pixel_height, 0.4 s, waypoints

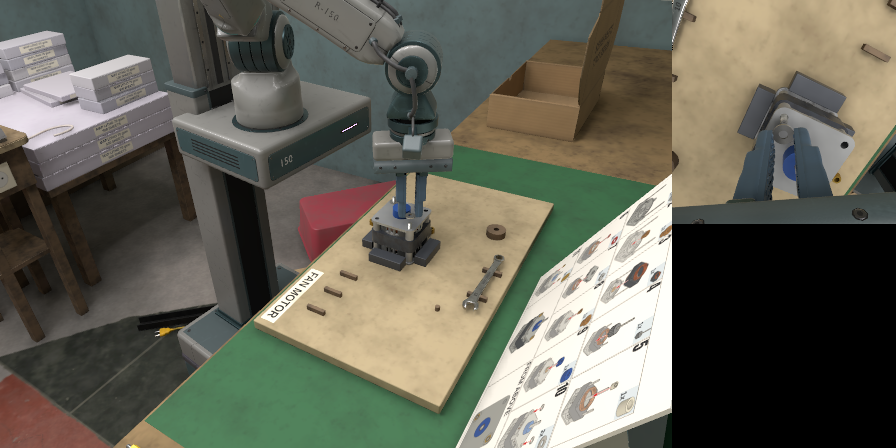R 91 431 686, 0 100 0, -100 0 4, 14. Camera 545, -3 55 83, 100 5 0

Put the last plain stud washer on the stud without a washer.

R408216102500500500498
